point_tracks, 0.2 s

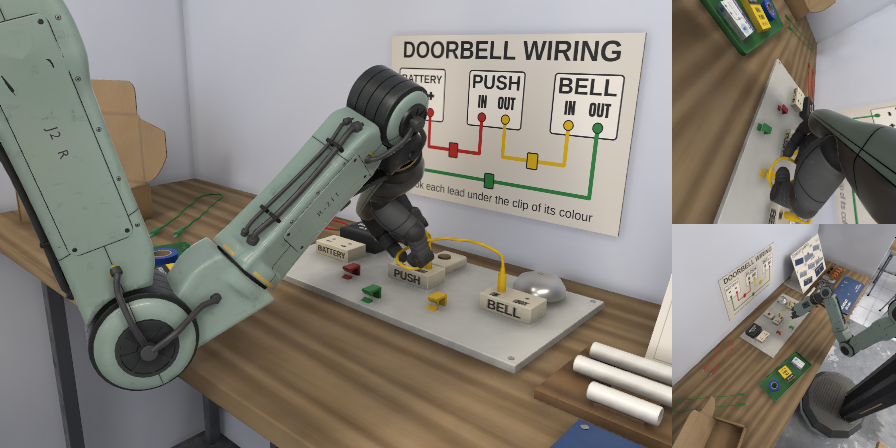R 106 53 832, 48 81 32, -36 -15 92, 7, tips 22 37 128, 24 75 130, 8 52 89, -14 48 79. Camera 377, 0 -96 -29
0: (371.8, 189.1, 0.794)
1: (417.1, 263.7, 0.819)
2: (407.6, 259.6, 0.845)
3: (0.022, 0.037, 0.128)
4: (0.024, 0.075, 0.130)
5: (0.008, 0.052, 0.089)
6: (-0.014, 0.048, 0.079)

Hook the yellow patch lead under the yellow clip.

0: (371.7, 189.0, 0.794)
1: (416.0, 263.2, 0.822)
2: (408.4, 259.9, 0.842)
3: (0.022, 0.041, 0.129)
4: (0.024, 0.071, 0.131)
6: (-0.014, 0.048, 0.080)
